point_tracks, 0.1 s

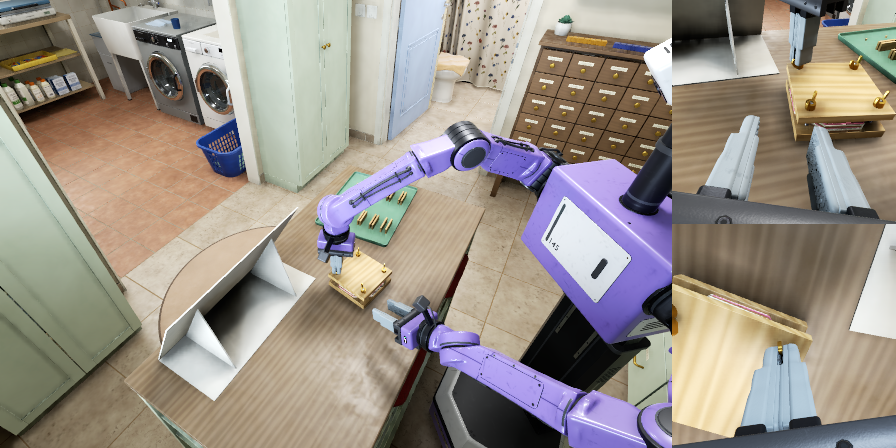R 3 124 1040, 2 75 66, -99 -10 14, 2. L 119 210 890, -62 -20 76, 77 -33 54, 40. Base. Camera 868, -1 -74 -67
0: (335.5, 236.0, 0.960)
1: (340.0, 267.0, 1.038)
2: (332.2, 266.1, 1.041)
10: (423.5, 330.3, 0.799)
11: (392.5, 304.0, 0.907)
12: (375.2, 315.2, 0.874)
base: (0.000, 0.000, 0.000)

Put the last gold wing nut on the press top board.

0: (335.5, 236.3, 0.959)
1: (346.3, 269.7, 1.031)
2: (326.0, 263.6, 1.049)
10: (421.0, 329.3, 0.801)
11: (391.6, 302.9, 0.910)
12: (373.9, 314.0, 0.879)
